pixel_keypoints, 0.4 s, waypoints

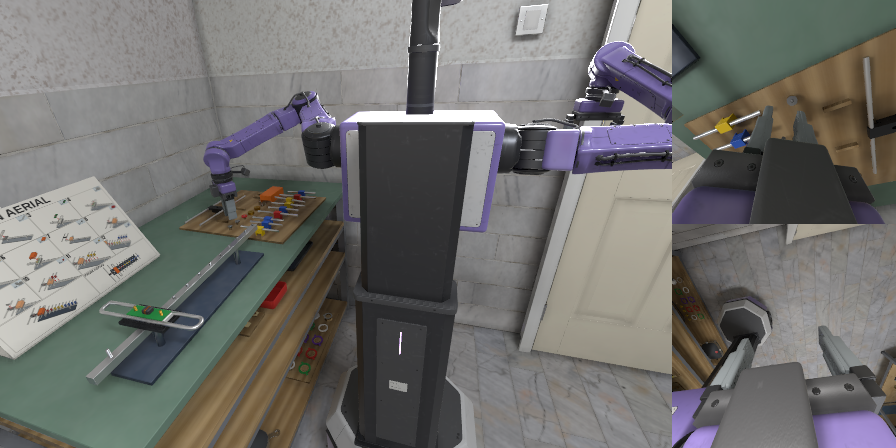R 697 -217 896, 5 89 45, 96 8 -28, 94. L -373 -36 1134, 6 89 44, -58 -33 74, 32. Base. Camera 1315, -5 -89 -45

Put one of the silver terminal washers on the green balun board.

R760315500 L392432542397475540401482541 B501500500
